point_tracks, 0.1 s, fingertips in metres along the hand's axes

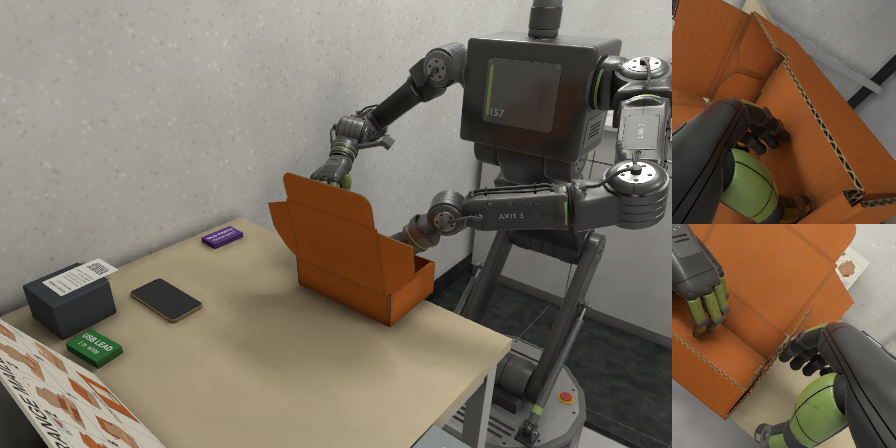R -3 -20 1171, -4 99 10, -43 7 -90, 68, tips 15 6 124, 22 89 126, 4 88 125, -12 88 122, -27 90 108. L 86 132 1043, -23 95 22, 73 32 -60, 59, tips 15 -10 124, 21 -84 126, 4 -84 126, -12 -85 122, -27 -86 109. Base. Camera 1402, -2 -90 -44
0: (335.8, 160.3, 1.159)
1: (342.1, 213.2, 1.210)
2: (325.0, 215.4, 1.131)
3 thumb: (0.015, 0.006, 0.124)
4 index: (0.022, 0.089, 0.126)
5 middle: (0.004, 0.088, 0.125)
6 ring: (-0.012, 0.088, 0.122)
7 little: (-0.027, 0.090, 0.108)
10: (393.3, 232.2, 1.016)
11: (393.9, 296.9, 1.019)
12: (363.0, 281.4, 1.067)
13 thumb: (0.015, -0.010, 0.124)
14 index: (0.021, -0.084, 0.126)
15 middle: (0.004, -0.084, 0.126)
16 ring: (-0.012, -0.085, 0.122)
17 little: (-0.027, -0.086, 0.109)
base: (0.000, 0.000, 0.000)

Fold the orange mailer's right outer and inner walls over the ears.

0: (334.4, 160.8, 1.151)
1: (339.3, 213.6, 1.199)
2: (326.1, 216.5, 1.131)
3 thumb: (0.015, 0.016, 0.124)
4 index: (0.021, 0.080, 0.125)
5 middle: (0.004, 0.078, 0.125)
6 ring: (-0.012, 0.078, 0.122)
7 little: (-0.027, 0.082, 0.109)
10: (394.7, 237.8, 1.022)
11: (395.6, 301.8, 1.026)
12: (365.7, 286.8, 1.073)
13 thumb: (0.023, -0.011, 0.124)
14 index: (0.023, -0.082, 0.126)
